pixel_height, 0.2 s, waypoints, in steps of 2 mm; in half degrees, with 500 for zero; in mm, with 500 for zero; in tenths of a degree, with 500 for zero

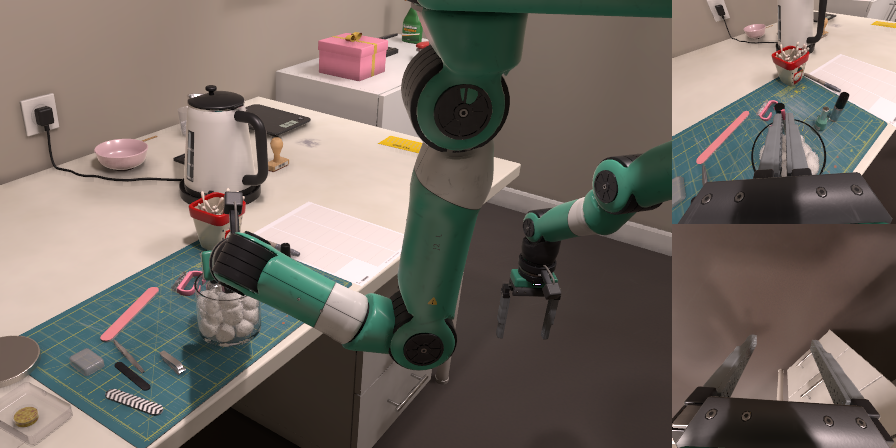R 405 803 1078, 0 100 0, -100 0 -1, 80. L -158 537 880, -26 50 83, 95 0 30, 4. Base. Camera 1384, 2 47 88, 100 -3 0

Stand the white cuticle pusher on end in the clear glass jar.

R522331291 L221263421500500500496 B500500500
